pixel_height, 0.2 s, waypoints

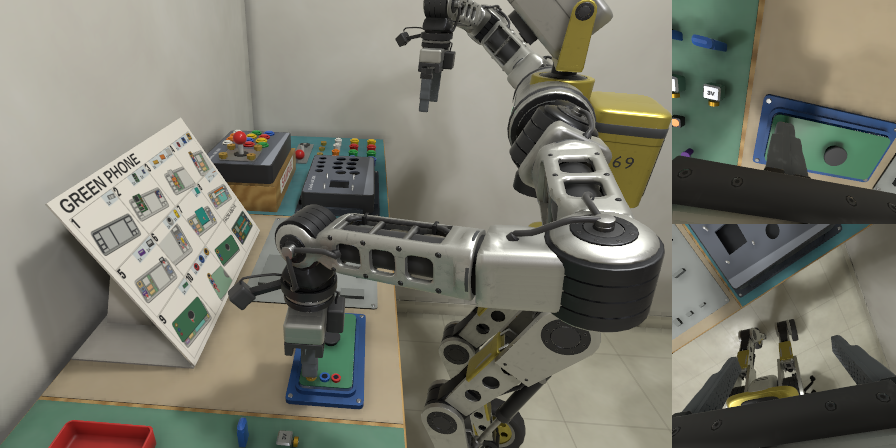R 227 224 1051, 0 100 0, 37 0 93, 110. L -28 458 437, 0 100 0, 7 0 100, 0. Base. Camera 496, 1 47 88, 100 -2 0

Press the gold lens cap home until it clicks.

L309368033500500500501 B500500500
